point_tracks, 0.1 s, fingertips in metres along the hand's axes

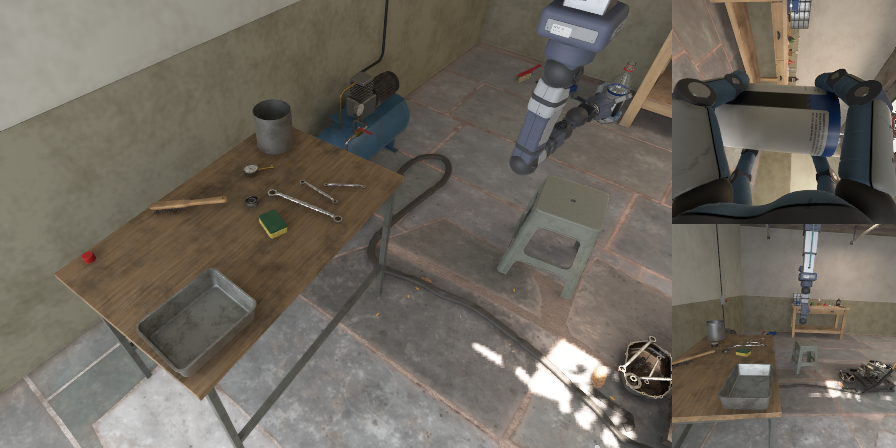R 1063 -474 1684, 81 -37 45, 46 -8 -89, 95, tips 0 -60 147, 56 -1 147, -2 50 147, -52 1 147. Base. Camera 1892, 0 -68 -73
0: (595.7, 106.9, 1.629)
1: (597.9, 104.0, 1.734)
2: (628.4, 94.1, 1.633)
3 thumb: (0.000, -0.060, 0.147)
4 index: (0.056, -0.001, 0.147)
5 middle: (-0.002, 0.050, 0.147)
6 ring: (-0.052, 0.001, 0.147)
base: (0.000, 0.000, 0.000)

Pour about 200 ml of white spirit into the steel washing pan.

0: (595.8, 106.7, 1.628)
1: (600.0, 103.1, 1.727)
2: (626.6, 94.5, 1.638)
3 thumb: (-0.001, -0.046, 0.146)
4 index: (0.040, 0.010, 0.145)
5 middle: (0.009, 0.032, 0.143)
6 ring: (-0.034, -0.004, 0.144)
base: (-0.006, 0.000, -0.027)
